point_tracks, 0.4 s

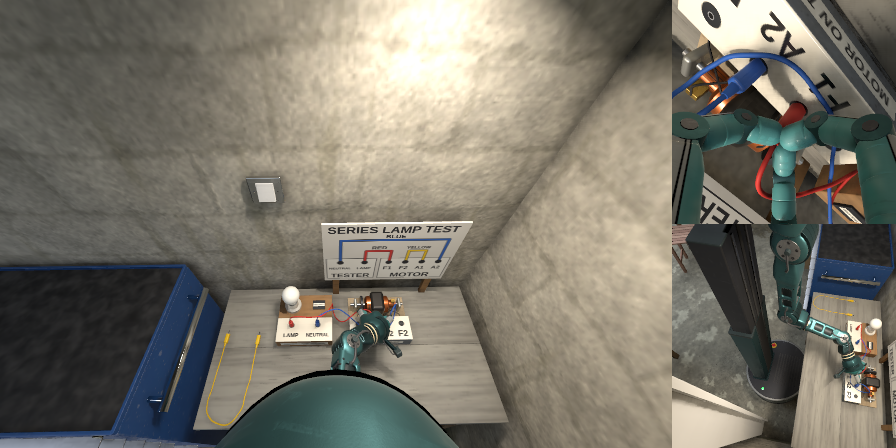R 127 328 883, 14 16 98, -94 32 8, 2, tips 0 -10 136, 5 3 133, -10 6 136. Base. Camera 954, 0 -67 -74
0: (372.6, 328.1, 0.766)
1: (375.6, 318.9, 0.882)
2: (369.4, 320.8, 0.884)
3: (0.000, -0.010, 0.136)
4: (0.005, 0.003, 0.133)
5: (-0.010, 0.006, 0.136)
base: (0.000, 0.000, 0.000)

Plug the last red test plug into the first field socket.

0: (372.7, 328.4, 0.764)
1: (379.6, 317.8, 0.879)
2: (365.6, 322.1, 0.883)
3: (0.000, -0.022, 0.138)
4: (0.019, 0.011, 0.137)
5: (-0.021, 0.012, 0.137)
